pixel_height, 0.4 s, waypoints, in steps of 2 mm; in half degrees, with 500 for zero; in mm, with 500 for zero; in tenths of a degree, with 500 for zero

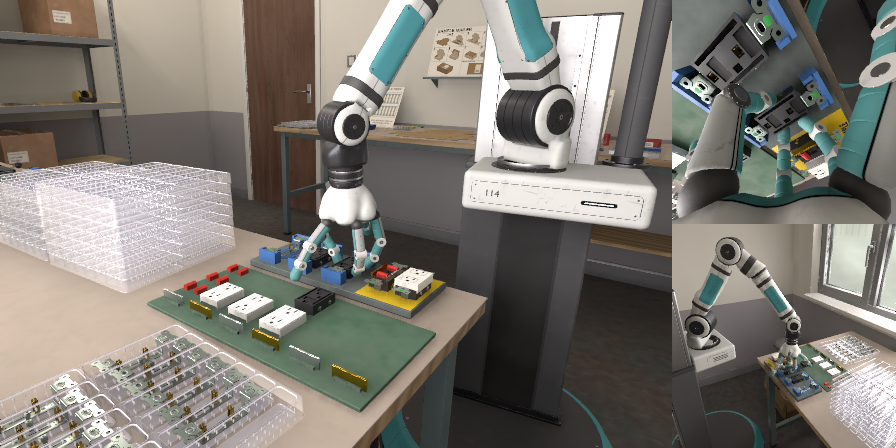R 30 317 766, 7 100 6, 80 -2 -61, 38, tips 0 -28 146, 112 -37 129, 16 22 147, -16 22 147, -111 -36 130. Base. Camera 1103, 0 30 95, 100 0 0

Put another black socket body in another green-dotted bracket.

R350261393500500500513t500490499i499500500m504506499r496506499l499500499 B500500500
